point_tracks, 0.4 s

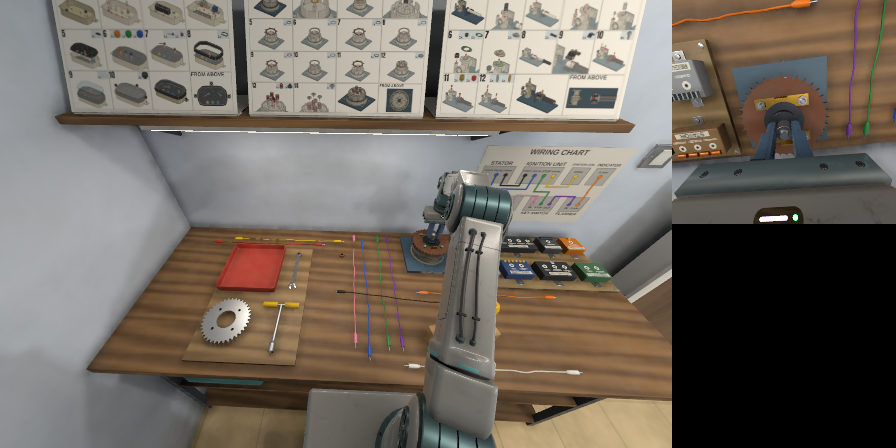R 375 40 924, 1 75 66, -100 -5 6, 21. Base. Head 2 41. Camera 762, 0 -75 -66
0: (441.5, 208.7, 0.845)
1: (438.0, 233.8, 0.923)
2: (427.2, 233.2, 0.925)
base: (0.000, 0.000, 0.000)
head: (0.040, 0.719)

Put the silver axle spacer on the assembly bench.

0: (442.3, 197.9, 0.816)
1: (435.8, 224.6, 0.894)
2: (430.3, 224.3, 0.895)
